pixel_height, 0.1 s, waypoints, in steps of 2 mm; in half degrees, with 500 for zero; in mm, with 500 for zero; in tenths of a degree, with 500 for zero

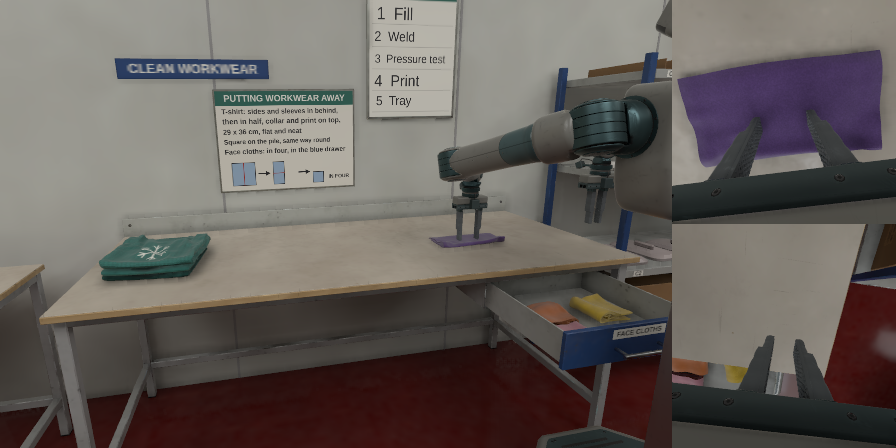R 938 369 1464, -2 100 -1, 98 2 21, 29. L 524 462 1594, 0 100 0, 98 0 21, 65. Base. Camera 1285, 0 24 97, 100 2 0

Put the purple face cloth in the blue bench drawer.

R592218459501500499500 L467236411500501500500 B500500500
